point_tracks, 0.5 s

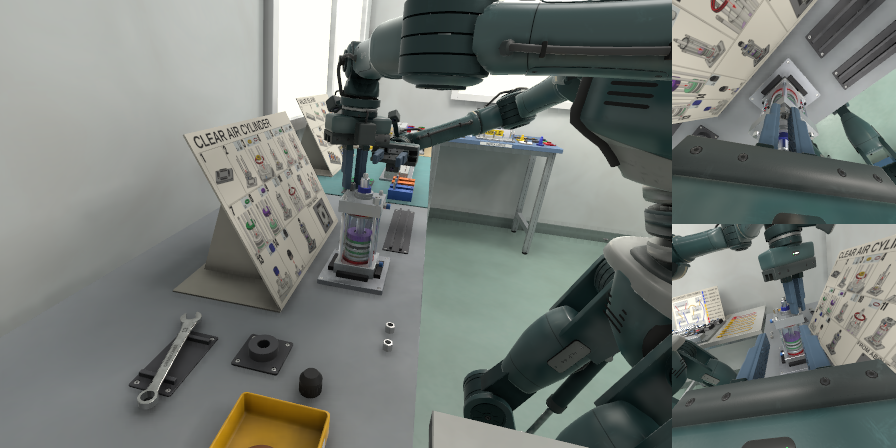R 114 -142 864, -32 33 -89, -95 -18 27, 40. L 31 -79 729, -8 93 36, 94 -5 34, 12. Base. Camera 1143, 7 -93 -37
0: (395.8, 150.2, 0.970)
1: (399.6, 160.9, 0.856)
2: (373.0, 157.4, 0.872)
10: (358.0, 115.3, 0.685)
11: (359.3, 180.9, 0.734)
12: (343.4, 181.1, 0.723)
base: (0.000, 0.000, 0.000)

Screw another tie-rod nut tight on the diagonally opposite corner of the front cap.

0: (395.8, 150.0, 0.970)
1: (399.6, 160.7, 0.855)
2: (373.0, 157.2, 0.872)
10: (358.0, 115.3, 0.685)
11: (362.7, 180.7, 0.737)
12: (339.8, 181.2, 0.720)
